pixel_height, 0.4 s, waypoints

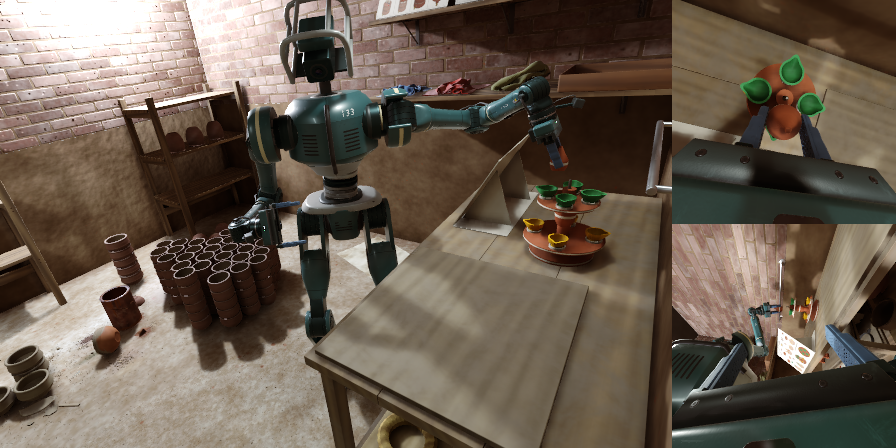R -177 472 1033, 97 -11 -20, 3 94 -35, 110. L 585 368 1015, 31 92 -24, -57 -2 -82, 43. Base. Camera 655, -6 43 90, 99 13 0

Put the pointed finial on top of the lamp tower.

R298222184 L569164278503500501490 B500500500
